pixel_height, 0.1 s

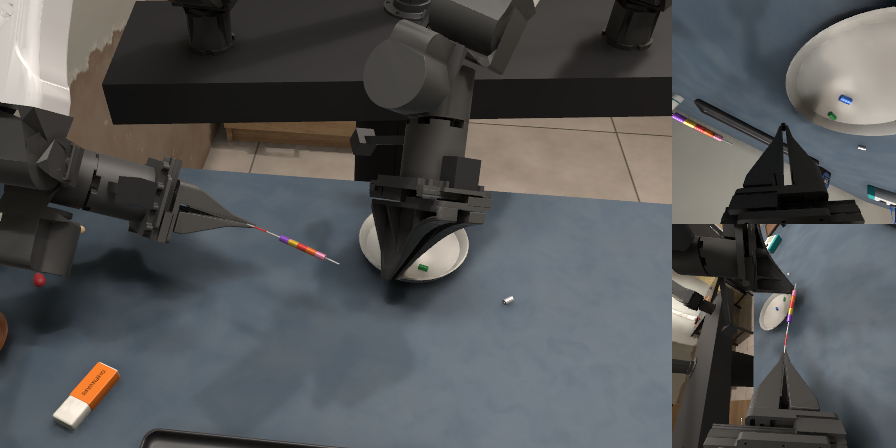R -90 454 468, 85 49 18, -27 71 -65, 0. L 57 483 434, -11 76 -65, 84 41 34, 5. Camera 525, 0 70 72, 100 -1 0

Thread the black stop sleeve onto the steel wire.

R242222071 L379271054492475519495
